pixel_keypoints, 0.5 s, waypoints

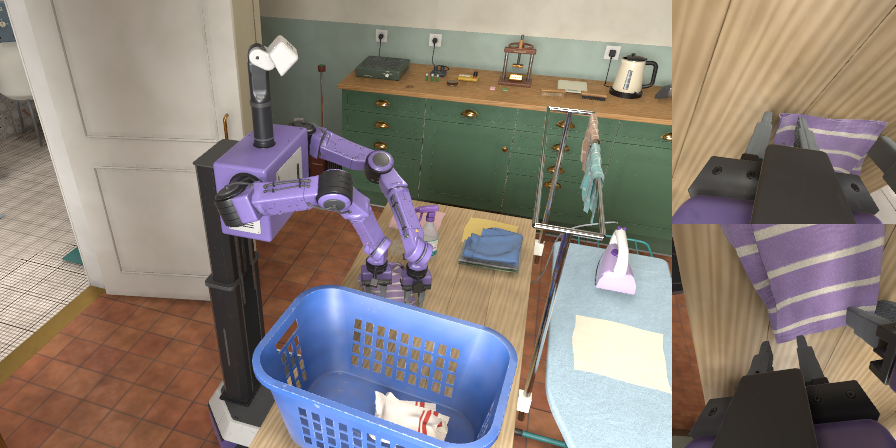R 130 244 1842, 1 85 53, 100 -3 3, 36. L 259 263 1878, 0 85 53, -100 3 -5, 34. Base. Camera 2032, -1 -85 -53

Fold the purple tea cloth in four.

R539565500530610500547609500 L579573500569616500582616500 B500500500
